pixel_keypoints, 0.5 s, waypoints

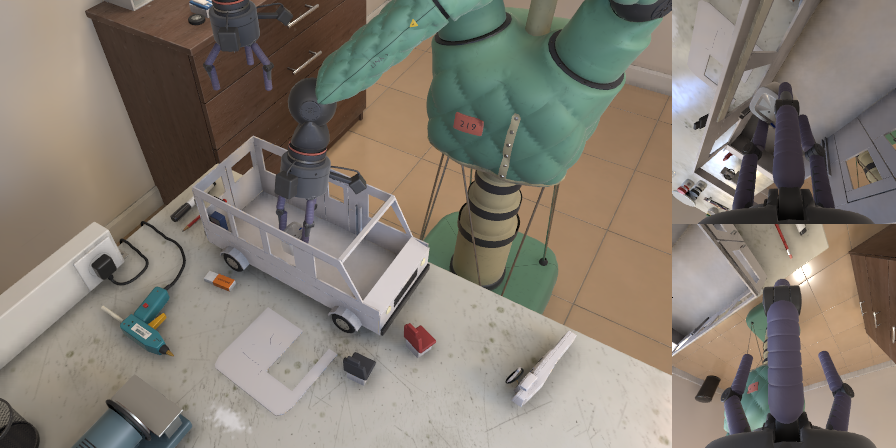R -175 -277 1071, 4 67 74, -83 -39 40, 102. L -68 13 1000, -13 83 54, -45 -53 72, 43. Camera 874, -4 -67 -74

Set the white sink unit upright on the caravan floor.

R398198500435300499385271501 L469468549457536542469560550
